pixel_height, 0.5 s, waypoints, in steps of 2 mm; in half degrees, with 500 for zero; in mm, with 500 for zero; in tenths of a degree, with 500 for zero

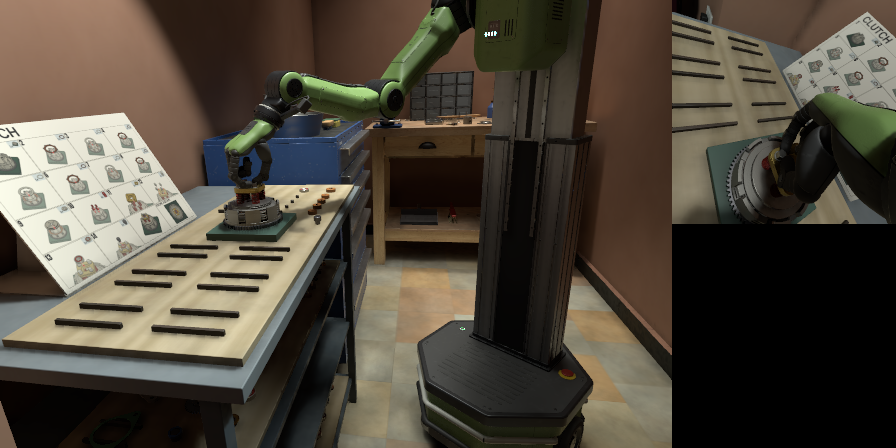R -184 192 851, 0 100 0, -83 0 -56, 0, tips 12 36 106, 21 54 108, 6 45 70, -10 42 63. Base. Camera 1121, -1 31 95, 100 5 0

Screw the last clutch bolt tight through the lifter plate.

R251188464500500500506t506496500i497506500m500500499r500500499 B500500501
